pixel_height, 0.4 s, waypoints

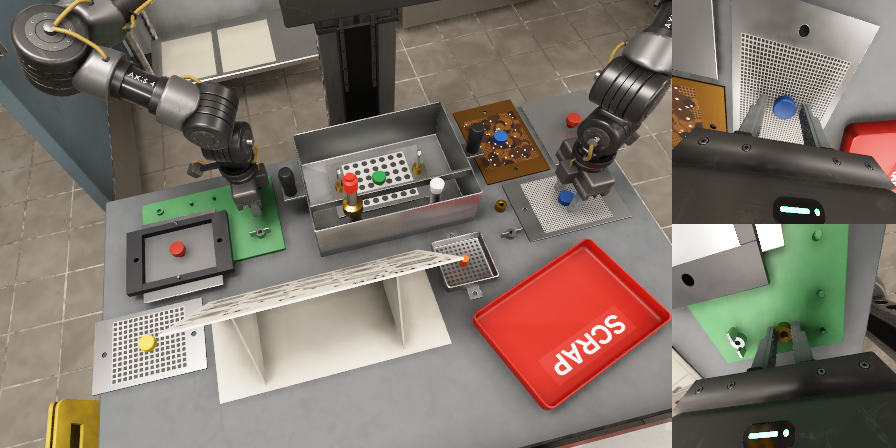R -244 841 546, 1 100 0, -22 0 98, 21. L 391 846 536, 0 100 0, 22 0 -97, 46. Base. Camera 865, -8 86 50, 100 9 0

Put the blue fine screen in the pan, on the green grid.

R255204024500500500479 L567195019500500500454 B500500500
